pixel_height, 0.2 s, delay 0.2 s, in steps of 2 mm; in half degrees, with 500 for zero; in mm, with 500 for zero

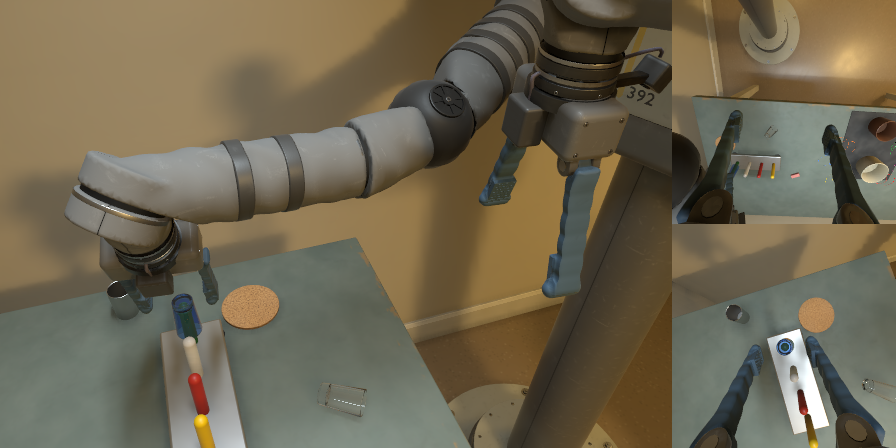R -204 513 482, -7 91 40, 98 -1 18, 68. L 191 349 408, 0 100 0, 21 0 -98, 124. Camera 1438, 0 63 77, 100 0 0

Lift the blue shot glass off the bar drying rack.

R182304447500500500460
